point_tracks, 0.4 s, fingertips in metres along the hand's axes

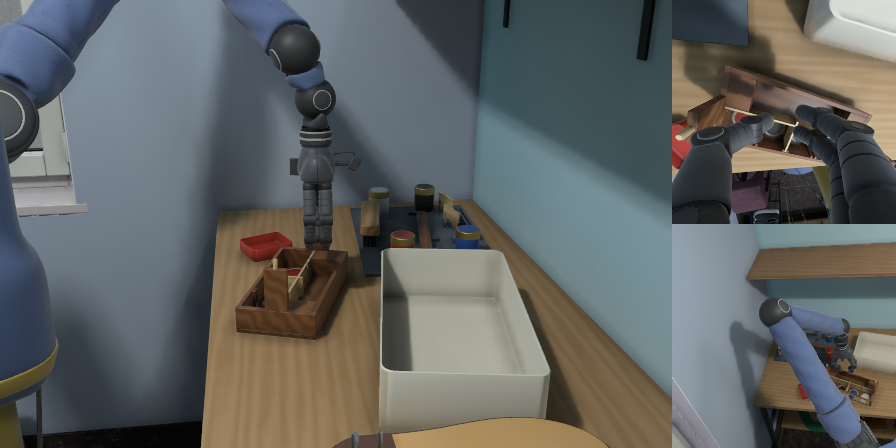R -36 24 1381, 1 97 25, 6 25 -97, 27, tips 0 -25 176, 15 24 178, -15 24 178. Base. Camera 616, -1 -94 -34
0: (315.3, 174.1, 1.350)
1: (315.8, 232.0, 1.403)
2: (316.7, 238.5, 1.358)
3 thumb: (0.000, -0.025, 0.176)
4 index: (0.015, 0.024, 0.178)
5 middle: (-0.015, 0.024, 0.178)
base: (0.000, 0.000, 0.000)

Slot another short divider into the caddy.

0: (365.4, 161.3, 1.405)
1: (361.7, 217.6, 1.458)
2: (374.0, 222.4, 1.418)
